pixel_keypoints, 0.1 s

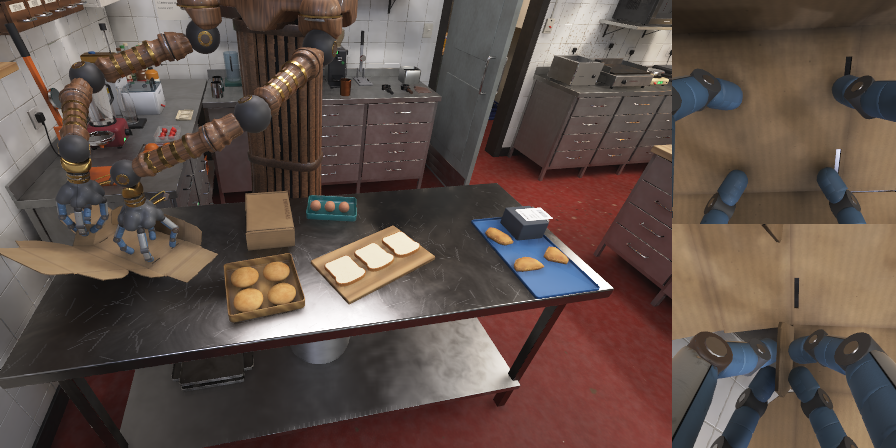R -840 14 1218, -22 84 49, 34 54 -77, 18, tips 0 -18 179, 19 0 179, 0 19 179, -19 0 179. L -634 78 1244, -4 81 59, 95 -16 28, 109, tips 0 66 178, 59 0 177, 0 -63 177, -59 0 177. Base. Camera 1723, 4 -81 -59

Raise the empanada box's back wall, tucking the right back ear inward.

R246459500252502497250508503t500505500i494500500m500494500r506500500 L309497512337534509299543512t500498501i505500502m500500502r495500502 B500500500
